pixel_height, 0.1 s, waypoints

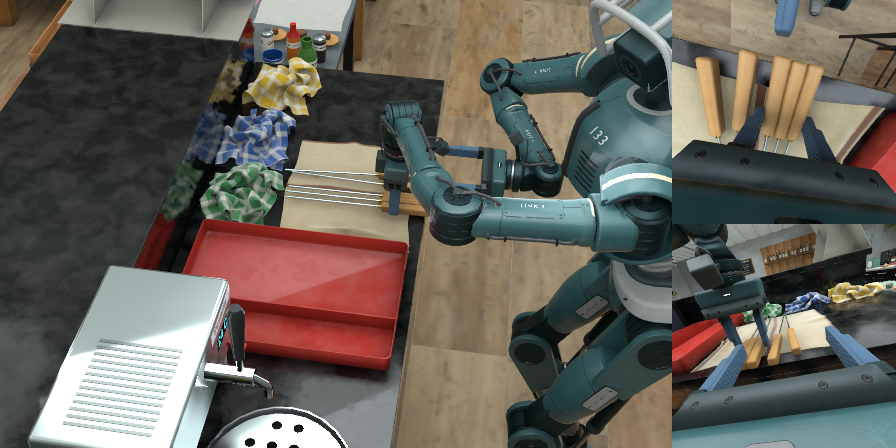R 245 1307 1622, -99 -1 15, 15 0 99, 110. L 137 1339 1556, -2 100 -1, -16 -1 -99, 52. Base. Camera 1359, 1 67 74, 100 -1 0

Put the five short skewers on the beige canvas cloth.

R446167052 L395194021500501500495 B500500500
